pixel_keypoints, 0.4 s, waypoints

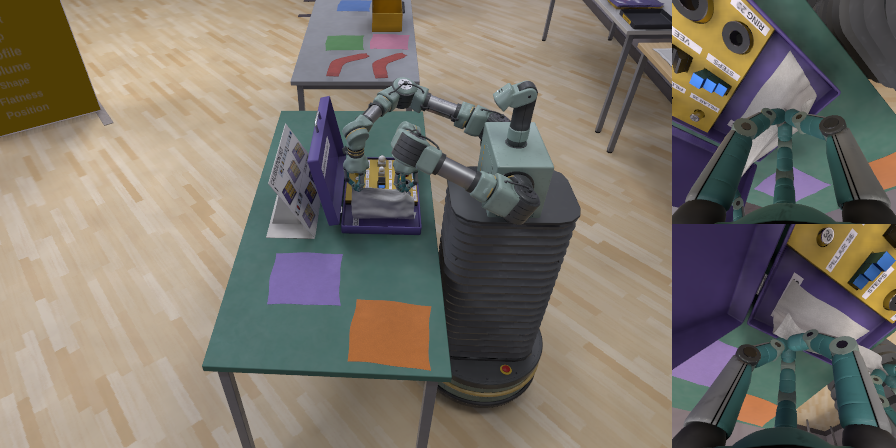R 78 -139 1955, 4 75 65, 100 2 -8, 0, tips 0 0 146, 11 7 138, -3 8 148. L 261 -138 1969, 3 75 66, 91 25 -33, 0, tips 0 9 146, 6 -2 148, -9 -3 146. Base. Camera 1354, -4 -75 -66

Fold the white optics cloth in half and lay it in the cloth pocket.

R519415499513454500525454499t500528477i487493492m536473463 L568417498574458495559453501t500473481i464520464m536519467 B500500500
